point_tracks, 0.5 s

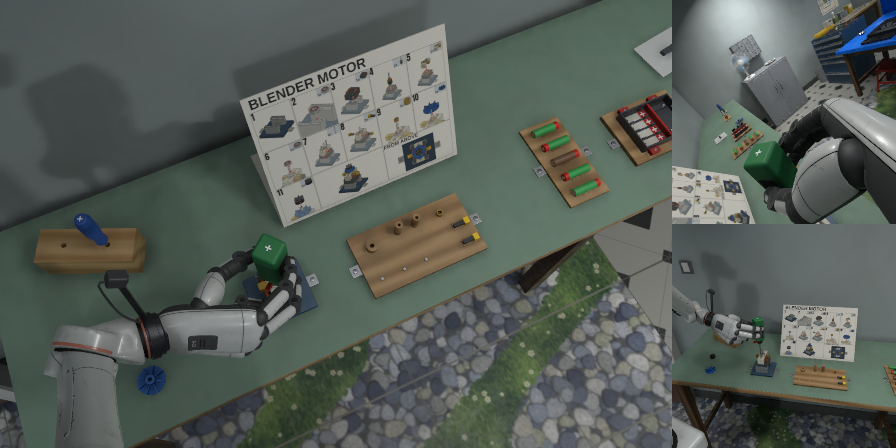R -104 63 905, 40 -58 71, 90 40 -18, 35, tips 22 38 176, 34 94 178, 9 95 177, -14 60 80, -31 59 72. Base. Camera 1928, 0 -40 -92
0: (228.4, 316.4, 0.819)
1: (253.3, 256.0, 0.910)
2: (284.4, 270.4, 0.900)
3: (0.022, 0.038, 0.176)
4: (0.034, 0.094, 0.178)
5: (0.009, 0.095, 0.177)
6: (-0.014, 0.060, 0.080)
7: (-0.031, 0.059, 0.072)
base: (0.000, 0.000, 0.000)

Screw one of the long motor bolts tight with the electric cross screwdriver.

0: (228.3, 316.5, 0.822)
1: (257.7, 258.9, 0.912)
2: (280.2, 269.6, 0.905)
3: (0.026, 0.081, 0.160)
4: (0.030, 0.070, 0.170)
5: (0.008, 0.075, 0.169)
6: (-0.015, 0.061, 0.079)
7: (-0.030, 0.059, 0.072)
